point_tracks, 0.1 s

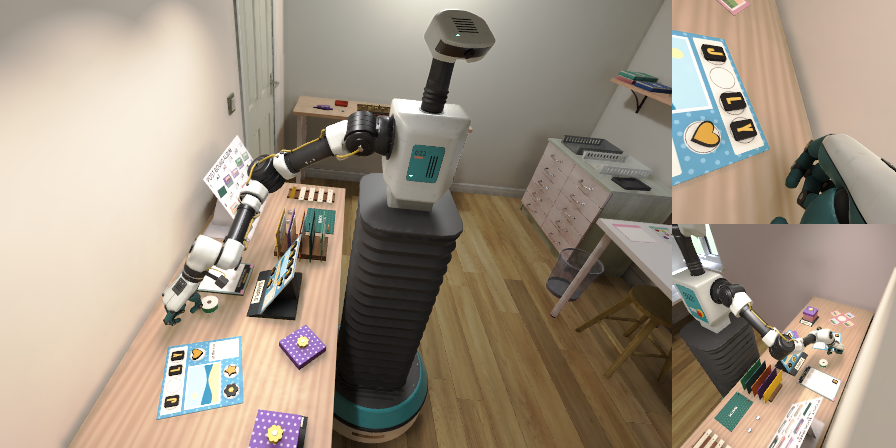R -435 270 998, -10 73 67, -67 45 -59, 16, tips 17 25 106, 17 69 108, 7 43 74, -10 40 66, -21 39 60. Base. Camera 888, 9 -81 -59
0: (176.6, 291.2, 0.918)
1: (190.9, 312.3, 1.009)
2: (179.3, 319.9, 0.988)
3: (0.017, 0.025, 0.106)
4: (0.017, 0.069, 0.108)
5: (0.007, 0.043, 0.074)
6: (-0.010, 0.040, 0.066)
7: (-0.021, 0.039, 0.060)
base: (0.000, 0.000, 0.000)

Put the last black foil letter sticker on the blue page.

0: (173.2, 284.3, 0.936)
1: (188.8, 306.6, 1.025)
2: (176.2, 312.5, 1.007)
3: (0.017, 0.025, 0.107)
5: (0.007, 0.043, 0.075)
6: (-0.010, 0.040, 0.065)
7: (-0.021, 0.038, 0.059)
